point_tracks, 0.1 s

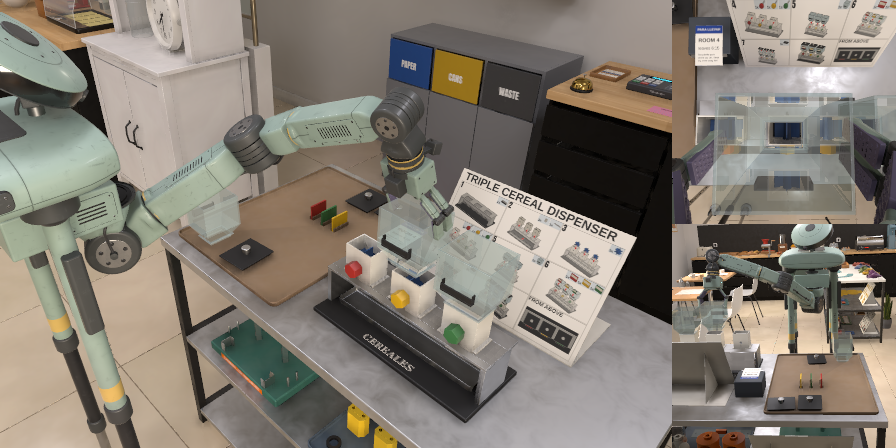R 158 -11 1072, 24 67 70, 68 40 -61, 109. Base. Camera 892, 0 -84 -54
0: (407.7, 171.2, 0.988)
1: (391.9, 204.4, 1.112)
2: (443.6, 230.7, 1.032)
base: (0.000, 0.000, 0.000)

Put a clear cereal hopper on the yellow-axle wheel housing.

0: (411.7, 176.1, 0.990)
1: (397.5, 209.2, 1.112)
2: (445.6, 233.9, 1.038)
